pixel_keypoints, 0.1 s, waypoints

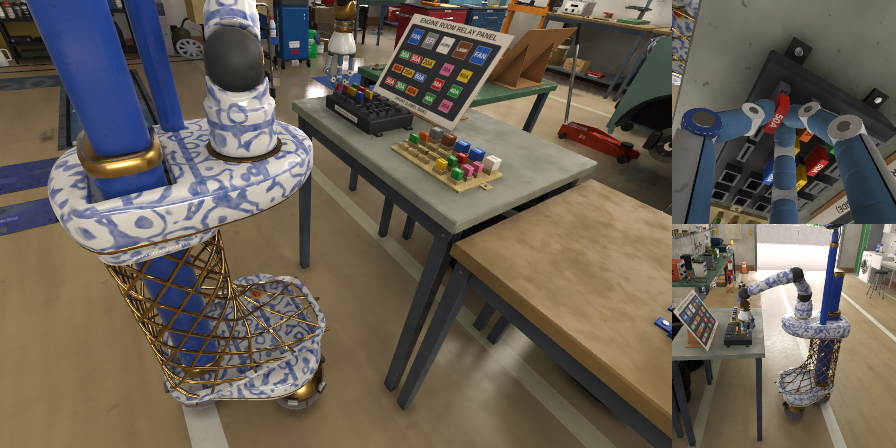R 10 -469 1072, -8 77 63, 85 -28 45, 3, tips 0 -16 145, 5 3 145, -5 4 145. Base. Camera 1254, 7 -77 -63

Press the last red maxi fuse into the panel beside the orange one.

R505233507496294500508292511t500526484i470482472m531482471 B500500500
